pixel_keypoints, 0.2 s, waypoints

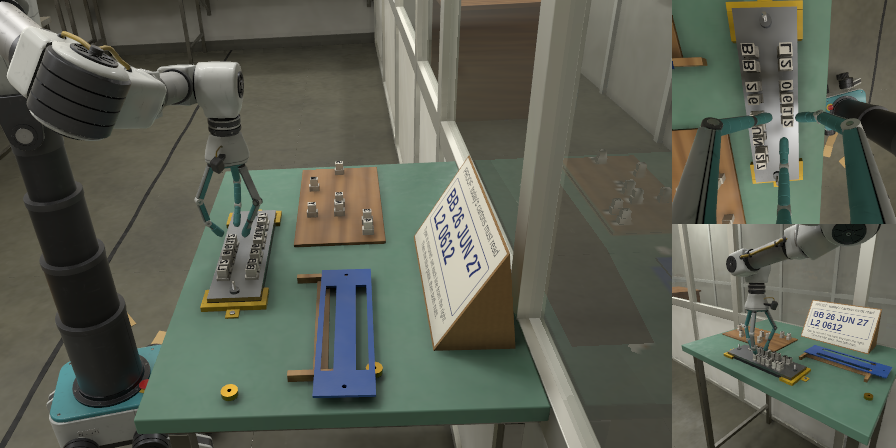R -204 8 1234, 0 88 48, -84 -26 48, 41, tips 0 -27 199, 23 13 199, -23 13 199. Base. Camera 680, -5 -86 -50

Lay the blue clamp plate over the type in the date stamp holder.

R410429466433523461397505474t500483500i515509500m484509500 B500500500
